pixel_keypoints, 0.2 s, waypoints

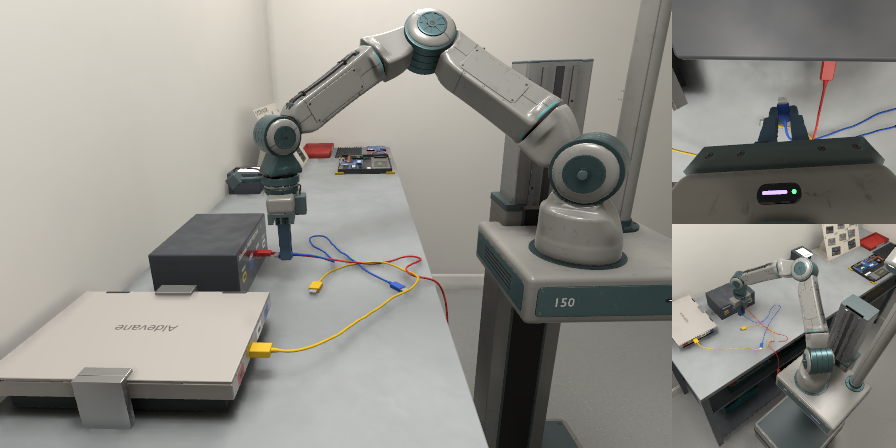R -97 53 863, 4 95 32, -4 -32 95, 16. Base. Camera 398, -3 -94 -33

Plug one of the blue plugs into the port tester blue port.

R430465513434555521436549503 B500500500
